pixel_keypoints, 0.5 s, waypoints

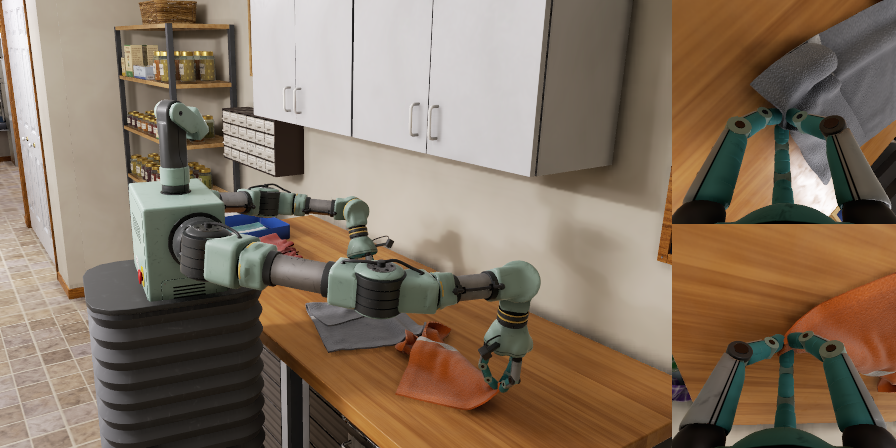R 344 332 1310, -3 93 37, -26 -37 89, 4, tips 0 -6 146, 9 7 146, -9 9 146. L 99 188 1939, 18 97 -14, 36 -20 -91, 6, tips 0 10 147, 8 -5 146, -10 -9 146. Base. Camera 765, 1 -96 -28

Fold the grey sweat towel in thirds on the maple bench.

R671663499667745496659729504t500521486i474483479m523483481 L522531507531586503526588508t500478486i474515479m525518480 B501500500
